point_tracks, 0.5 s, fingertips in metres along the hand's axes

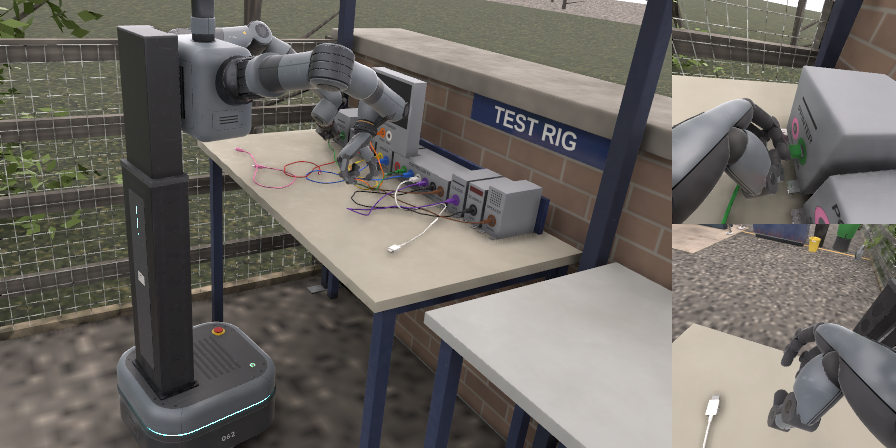R 68 -109 1656, 27 96 6, -89 27 -38, 18, tips 17 23 108, 26 71 109, 6 44 75, -13 40 67. L 9 -335 2413, 54 53 65, 60 29 -74, 0, tips 12 -47 102, 24 -44 106, 6 -44 66, -13 -41 59. Base. Camera 1568, 7 -91 -41
0: (348.6, 138.4, 1.649)
1: (366.9, 180.4, 1.663)
2: (354.4, 183.9, 1.649)
3 thumb: (0.017, 0.023, 0.108)
4 index: (0.026, 0.071, 0.109)
5 middle: (0.006, 0.044, 0.075)
6 ring: (-0.013, 0.040, 0.067)
10: (319.9, 116.7, 2.335)
11: (338.8, 137.1, 2.405)
12: (335.7, 136.1, 2.420)
13 thumb: (0.012, -0.047, 0.102)
14 index: (0.024, -0.044, 0.106)
15 middle: (0.006, -0.044, 0.066)
16 ring: (-0.013, -0.041, 0.059)
base: (0.000, 0.000, 0.000)

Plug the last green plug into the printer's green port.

0: (348.2, 138.7, 1.647)
1: (366.6, 180.7, 1.661)
2: (354.0, 184.3, 1.647)
3 thumb: (0.017, 0.022, 0.108)
10: (323.7, 117.0, 2.342)
11: (342.5, 137.2, 2.412)
12: (339.3, 136.2, 2.427)
13 thumb: (0.019, -0.055, 0.100)
14 index: (0.024, -0.035, 0.099)
15 middle: (0.006, -0.044, 0.063)
16 ring: (-0.013, -0.043, 0.057)
base: (0.000, 0.000, -0.001)
